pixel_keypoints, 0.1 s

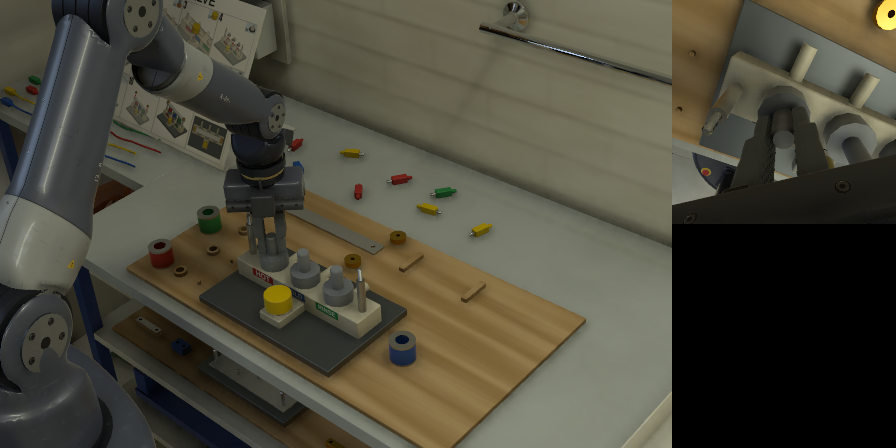R -96 28 1564, 7 81 58, 100 -4 -7, 17. Base. Camera 1768, -7 -82 -57

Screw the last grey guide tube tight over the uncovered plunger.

R427426500420528501451526500 B500500500
